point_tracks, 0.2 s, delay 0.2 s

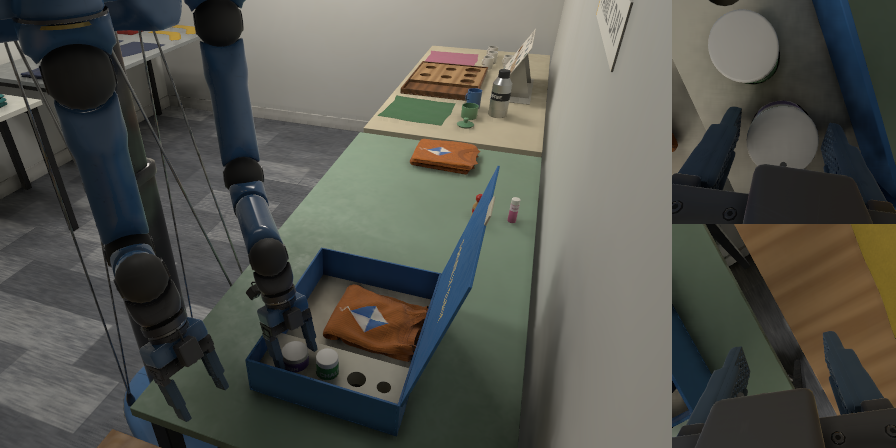R -219 282 826, 33 90 29, -63 43 -64, 66. L -85 272 1062, 21 93 31, -78 35 -52, 72. Base. Camera 881, -1 -83 -55
0: (169.9, 334.1, 0.792)
1: (221.4, 378.9, 0.854)
2: (178.9, 413.5, 0.798)
10: (280.5, 302.4, 1.025)
11: (276.1, 363.4, 1.039)
12: (312.1, 342.3, 1.086)
base: (0.000, 0.000, 0.000)

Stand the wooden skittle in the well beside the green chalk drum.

0: (170.9, 330.5, 0.790)
1: (222.4, 375.8, 0.852)
2: (179.9, 410.2, 0.796)
10: (277.9, 274.4, 0.999)
11: (274.4, 337.8, 1.011)
12: (311.0, 316.8, 1.059)
